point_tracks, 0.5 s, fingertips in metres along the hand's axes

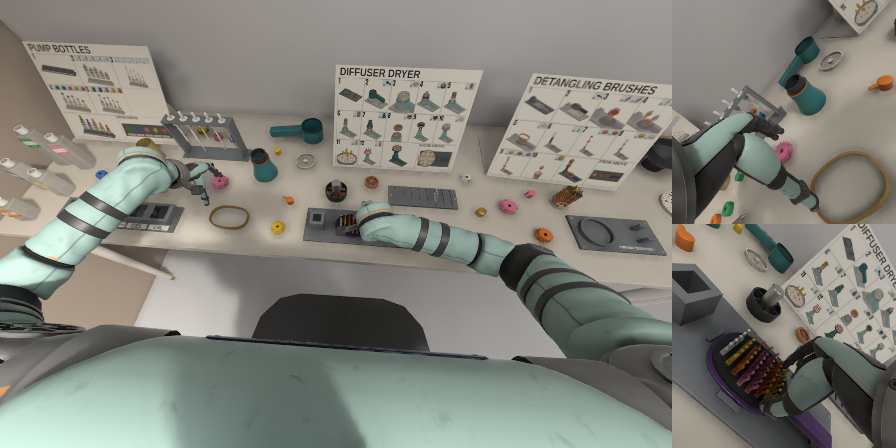R 87 -4 668, 4 48 88, 9 -87 48, 33, tips 12 8 105, 12 70 105, 5 36 62. L -349 -102 634, 1 47 88, -8 88 -47, 81, tips 13 10 103, 18 -89 104, 3 -89 105. Base. Camera 630, 0 -46 -89
0: (367.8, 198.4, 0.563)
1: (363.9, 229.4, 0.655)
2: (364.4, 214.0, 0.680)
3 thumb: (0.012, 0.008, 0.105)
4 index: (0.012, 0.070, 0.105)
5 middle: (0.005, 0.036, 0.062)
10: (186.8, 155.4, 0.528)
11: (205.4, 201.6, 0.610)
12: (217.6, 173.1, 0.657)
13 thumb: (0.013, 0.010, 0.103)
14 index: (0.018, -0.089, 0.104)
15 middle: (0.003, -0.089, 0.105)
base: (0.000, 0.000, 0.000)

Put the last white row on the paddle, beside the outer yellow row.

0: (388.4, 180.3, 0.533)
1: (381.3, 214.9, 0.626)
2: (381.2, 200.5, 0.649)
3 thumb: (0.012, 0.009, 0.105)
4 index: (0.013, 0.066, 0.105)
5 middle: (0.005, 0.037, 0.062)
